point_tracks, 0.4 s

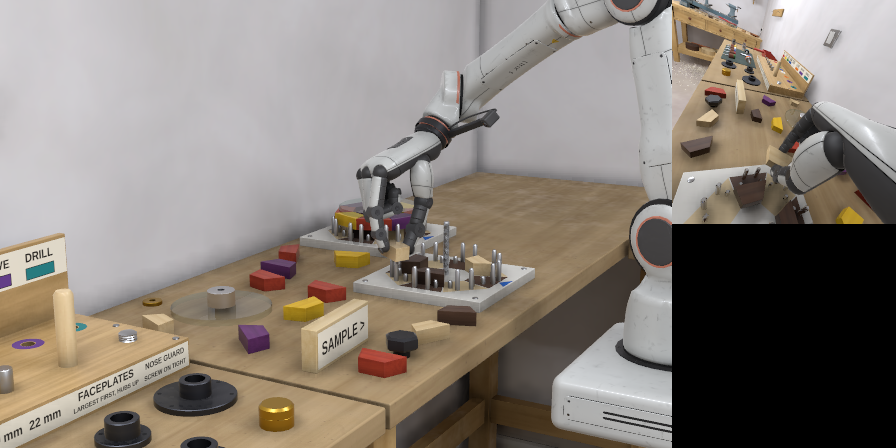R 97 28 1715, -3 100 -6, -88 -5 -46, 12, tips 21 42 176, 22 88 178, 9 64 89, -15 61 79, -31 60 72. Base. Camera 503, -1 -97 -22
0: (396.4, 167.3, 1.722)
1: (403.0, 240.8, 1.722)
2: (386.0, 239.9, 1.707)
3: (0.021, 0.042, 0.176)
4: (0.022, 0.088, 0.178)
5: (0.009, 0.064, 0.089)
6: (-0.015, 0.061, 0.079)
7: (-0.031, 0.060, 0.072)
base: (0.000, 0.000, 0.000)

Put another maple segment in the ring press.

0: (412.6, 173.3, 1.761)
1: (413.5, 245.0, 1.760)
2: (402.6, 244.2, 1.753)
3: (0.023, 0.058, 0.172)
4: (0.024, 0.073, 0.173)
